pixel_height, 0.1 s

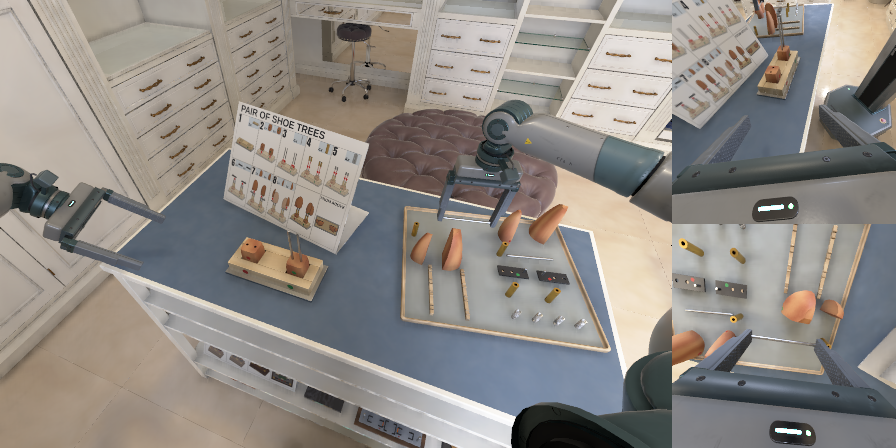R 328 565 564, -1 100 0, -99 -1 17, 117. L -426 546 475, 79 62 2, 2 0 -100, 128. Base. Head -19 46. Camera 680, 0 72 69, 100 0 0

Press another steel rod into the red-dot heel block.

R460231057501500499489 L147239134 B500500500
